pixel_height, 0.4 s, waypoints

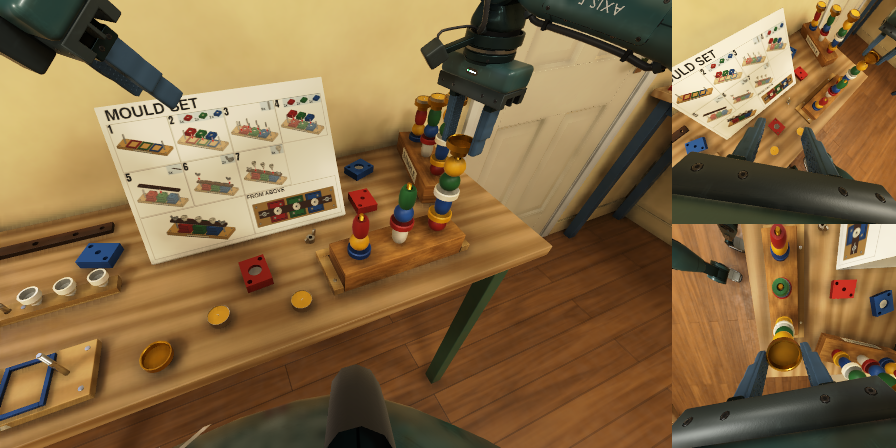R 201 252 449, 0 100 -1, -52 1 85, 45. L -192 124 328, 32 81 48, 84 -1 -55, 51. Base. Camera 504, 0 70 72, 100 0 0

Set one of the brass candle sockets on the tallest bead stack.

R461140249500529499495 L147086379501501500500 B500500500
